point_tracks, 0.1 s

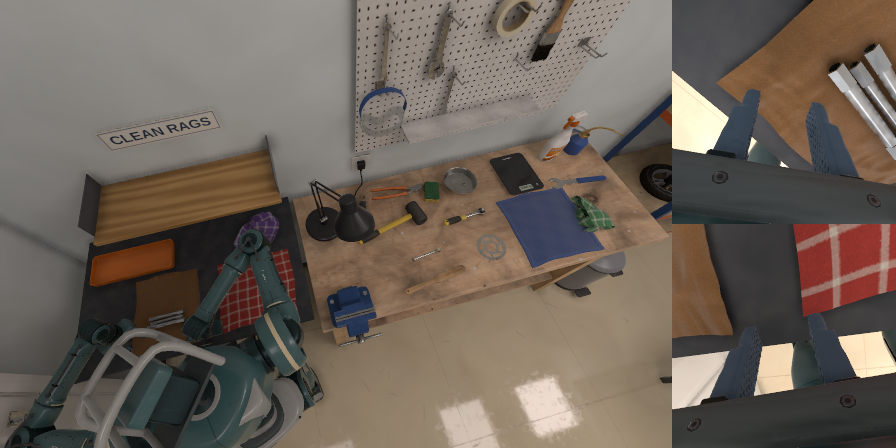R -448 390 1127, -14 38 92, 96 -16 21, 40. L -723 421 1126, 3 48 88, 64 -68 35, 40. Base. Camera 1218, -4 -47 -88
0: (202.3, 329.1, 1.017)
1: (201.9, 333.3, 1.120)
2: (219.4, 329.4, 1.133)
10: (112.3, 334.5, 1.021)
11: (141.3, 333.4, 1.137)
12: (126.9, 346.8, 1.116)
base: (0.000, 0.000, 0.000)

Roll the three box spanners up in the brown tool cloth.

0: (194.2, 329.6, 1.018)
1: (195.9, 334.9, 1.122)
2: (213.3, 330.9, 1.132)
10: (108.6, 337.9, 1.016)
11: (138.7, 337.5, 1.130)
12: (123.0, 349.4, 1.112)
